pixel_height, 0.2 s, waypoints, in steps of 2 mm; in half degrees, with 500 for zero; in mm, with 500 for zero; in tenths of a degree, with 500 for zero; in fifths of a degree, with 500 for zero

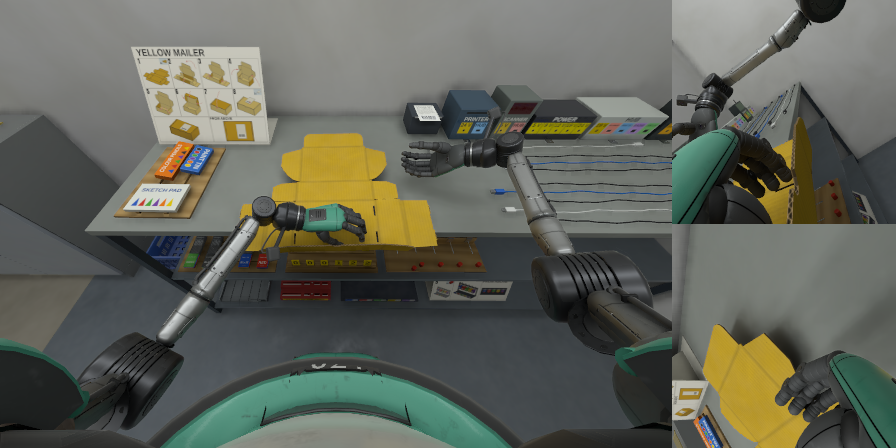R 205 378 530, -99 -10 12, -3 87 48, 46, tips 15 16 125, 21 77 125, 4 77 125, -12 77 122, -28 79 109. L 36 485 306, 55 84 1, -84 55 -5, 44, tips 15 -18 124, 21 -77 125, 4 -77 125, -12 -77 122, -28 -79 109. Base. Head 0 50. Camera 1360, 0 80 59, 100 0 0

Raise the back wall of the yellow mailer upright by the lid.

R405148485496500499501t500500500i500500500m500500500r500501500l500500500 L349241434504500500501t500502500i500499500m500500500r500500500l500500500 B500500500 E501500
